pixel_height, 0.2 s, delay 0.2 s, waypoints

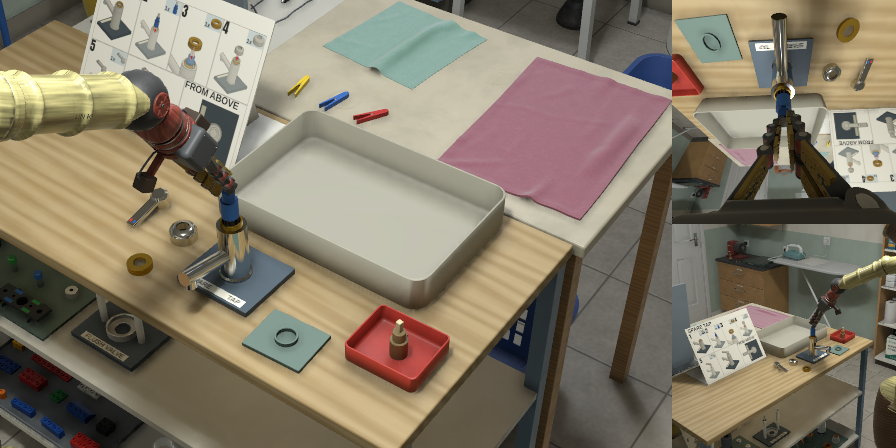R -186 1087 1355, 31 85 43, -81 0 59, 8. Camera 1299, -1 66 76, 100 1 0

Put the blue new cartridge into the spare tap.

R222183208499500500492
